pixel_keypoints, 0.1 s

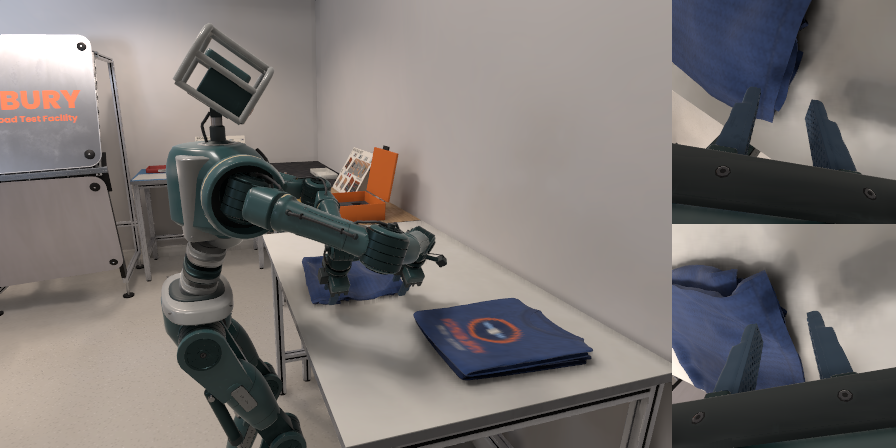R 187 180 1267, -16 66 73, 23 75 -62, 40. L -16 198 1218, -15 66 74, 24 75 -62, 40. Base. Camera 581, -1 -96 -28

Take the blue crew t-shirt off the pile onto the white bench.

R572558505558580505564605506 L500571505496620507491592506
